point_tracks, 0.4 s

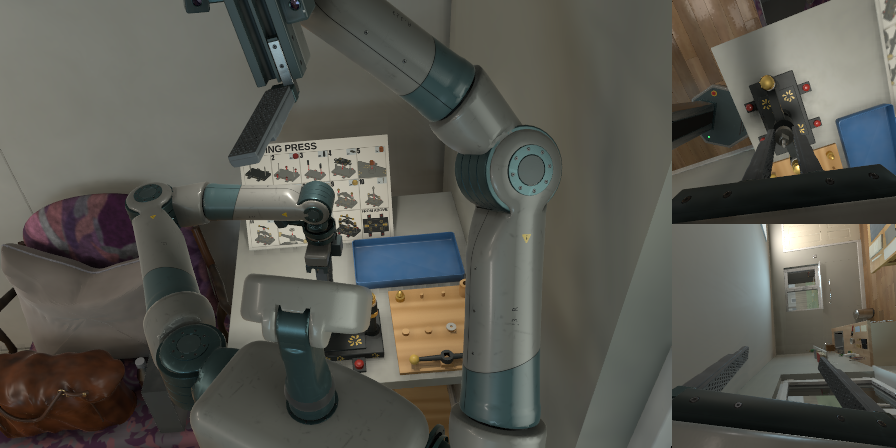R -90 -112 464, -16 60 -79, 29 79 54, 128. L -22 150 1467, 7 75 66, 14 -66 73, 31. Base. Camera 2119, -7 -75 -66
0: (254.5, 14.4, 0.559)
1: (168.4, -32.3, 0.424)
2: (248.7, 155.9, 0.504)
10: (321.0, 250.6, 1.388)
11: (327.4, 279.9, 1.486)
12: (323.9, 296.3, 1.448)
base: (0.000, 0.000, 0.000)

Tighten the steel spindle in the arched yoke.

0: (254.1, 14.6, 0.559)
1: (167.8, -32.0, 0.424)
2: (248.2, 156.2, 0.504)
10: (320.5, 250.8, 1.388)
11: (329.4, 287.0, 1.469)
12: (321.2, 289.6, 1.465)
